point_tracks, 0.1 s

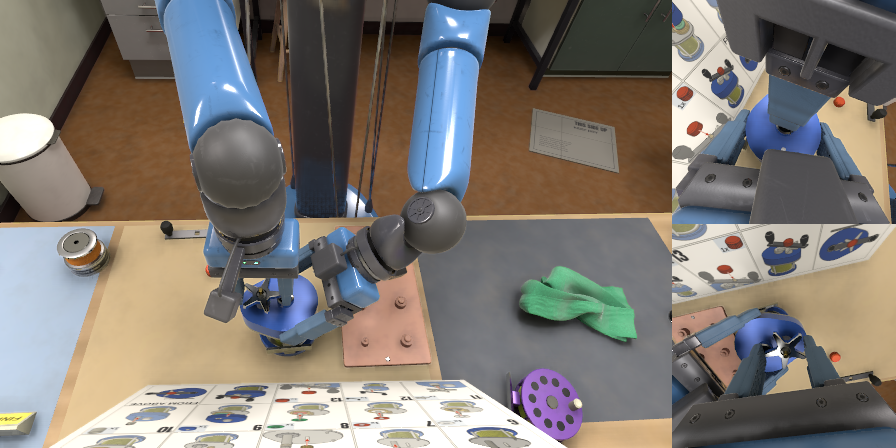R -93 85 538, -5 61 79, -100 -2 -4, 49. L -65 107 573, -79 49 35, -22 -78 59, 86. Base. Camera 600, 4 -61 -79
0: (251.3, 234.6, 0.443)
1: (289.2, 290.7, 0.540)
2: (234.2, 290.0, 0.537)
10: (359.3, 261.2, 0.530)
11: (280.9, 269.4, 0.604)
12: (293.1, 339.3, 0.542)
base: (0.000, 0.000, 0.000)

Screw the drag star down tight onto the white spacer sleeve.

0: (251.3, 234.9, 0.443)
1: (285.4, 293.4, 0.538)
2: (238.1, 287.7, 0.539)
10: (359.1, 261.5, 0.530)
11: (281.2, 271.9, 0.602)
12: (292.4, 336.6, 0.544)
